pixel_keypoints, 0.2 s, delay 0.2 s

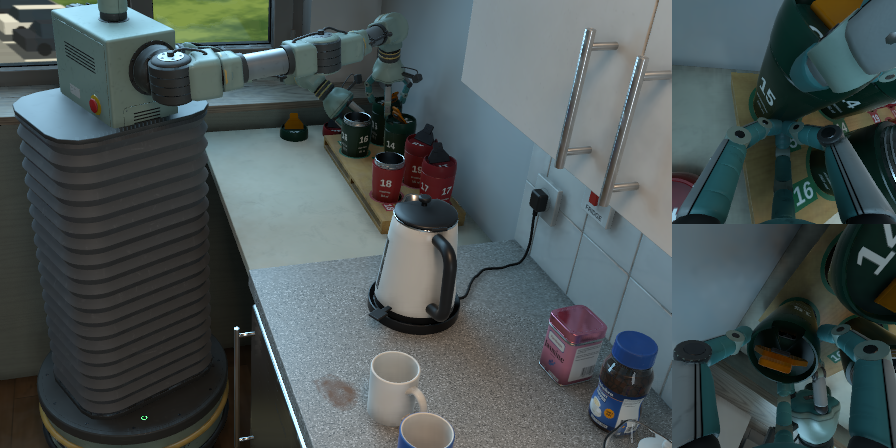R 146 -340 2214, 1 73 68, -90 31 -32, 82, tips 0 -48 146, 44 25 147, -43 25 146. L 90 -275 2260, 75 66 9, 36 -28 -89, 0, tips 0 5 144, 6 -6 146, -6 -5 147. Base. Camera 1827, 6 -86 -51

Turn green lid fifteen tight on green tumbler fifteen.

R552266501562316500537327503t500533490i460477485m539478485 L502316499537352491530364506t500476483i468521470m534522466 B500500500
